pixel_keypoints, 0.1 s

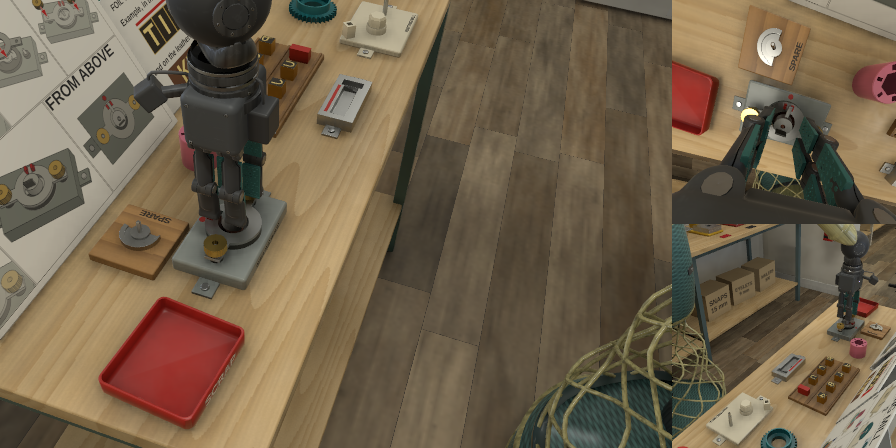R -114 -34 694, -8 68 73, 29 -68 67, 36. Camera 567, 8 -68 -73

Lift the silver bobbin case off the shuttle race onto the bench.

R391320501385480501405430501
